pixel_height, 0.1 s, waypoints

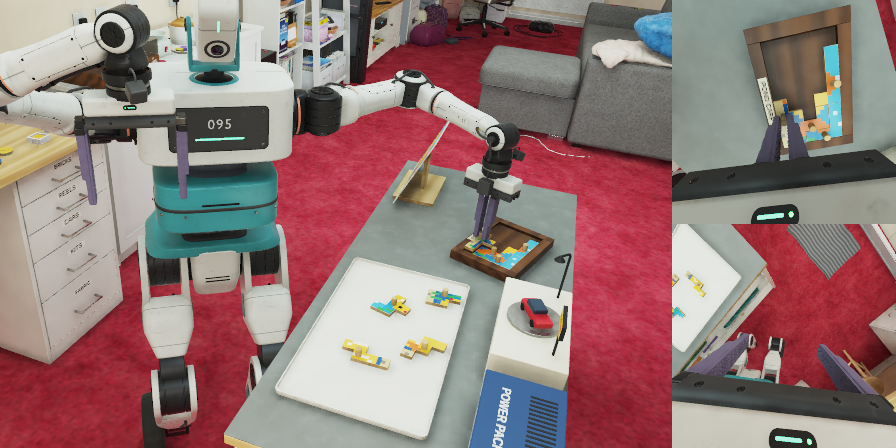R -286 478 898, 0 100 0, -96 0 -28, 128. L 423 772 1346, 0 100 -1, 74 -1 -67, 11. Base. Camera 825, 4 50 87, 100 -7 0

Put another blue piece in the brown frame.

R137191347 L481233051500501500489 B500500500
